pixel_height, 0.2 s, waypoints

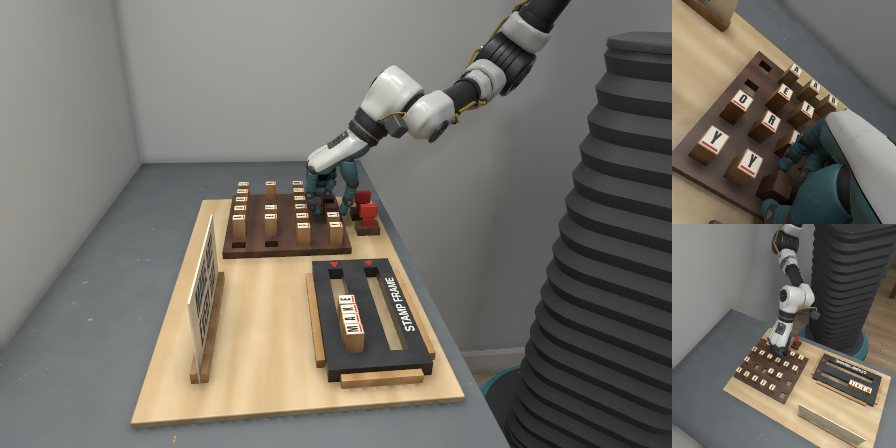R -2 341 739, 0 100 0, -99 0 -12, 17, tips 15 25 124, 15 69 125, 6 43 74, -10 40 66, -22 39 59. Base. Camera 387, 1 45 89, 100 -3 0

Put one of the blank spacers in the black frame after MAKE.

R328208047500500500494t500504500i500496500m500500500r500500500l500500501 B500500500
